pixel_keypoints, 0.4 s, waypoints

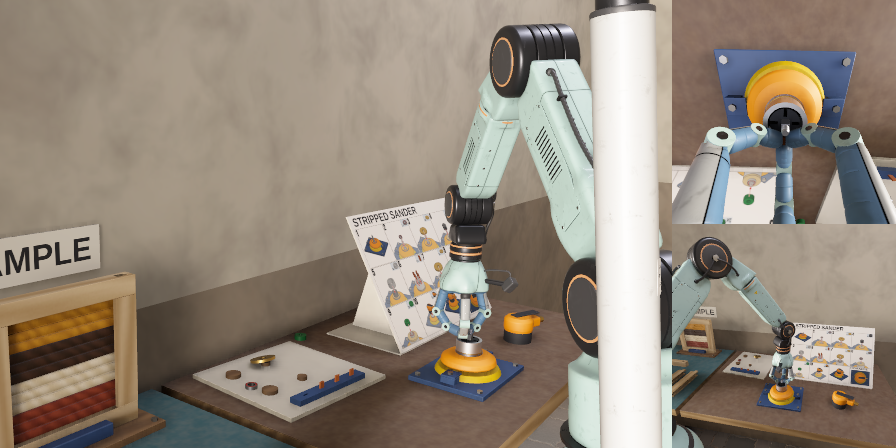R 237 212 1327, -2 99 17, -91 5 -42, 2, tips 0 -10 132, 8 5 133, -6 4 132. Base. Camera 1365, 3 -98 -18

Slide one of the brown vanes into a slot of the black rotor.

R626573500631663502615667498t500494500i505503500m494503500 B500500500
